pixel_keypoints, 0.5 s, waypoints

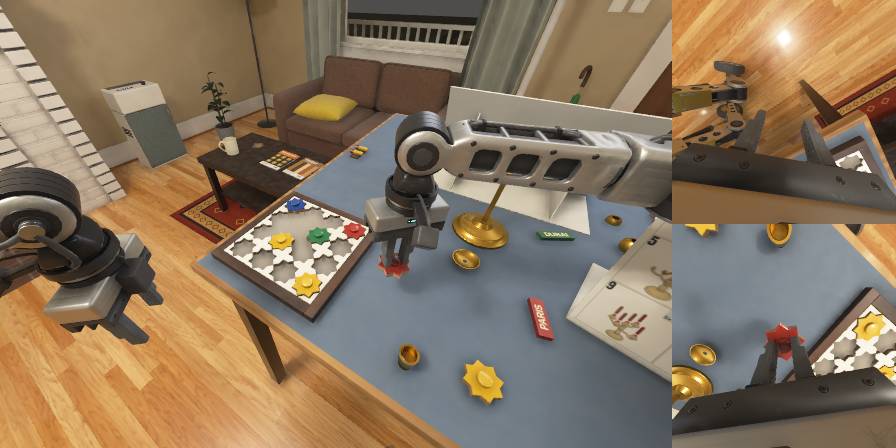R 103 58 448, 0 74 67, -97 16 -17, 20. L -284 138 382, 0 74 68, -14 -67 73, 50. Base. Camera 442, 0 -74 -67

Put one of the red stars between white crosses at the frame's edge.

R439458571454534556444537563 L259562499319606499300672499
